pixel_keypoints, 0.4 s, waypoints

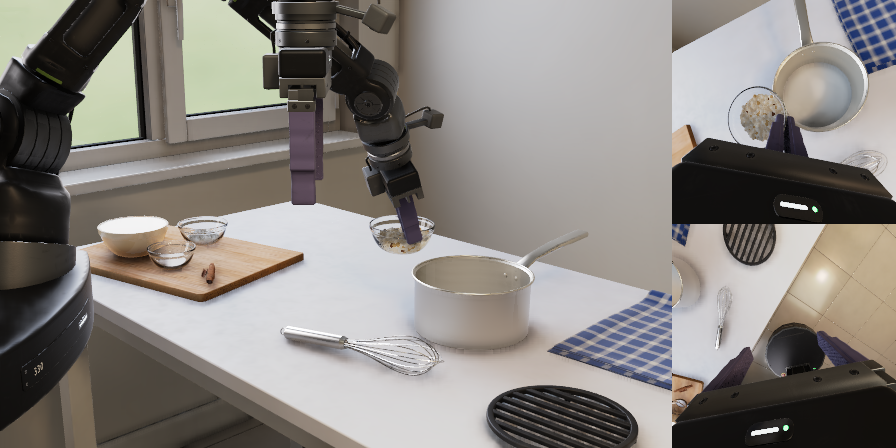R -30 -48 941, 1 96 26, -5 26 -96, 110. L 119 13 1347, 26 76 60, 24 55 -80, 5. Camera 525, -1 -96 -26

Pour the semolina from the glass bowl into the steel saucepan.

R470268500 L611418453629521452622512450
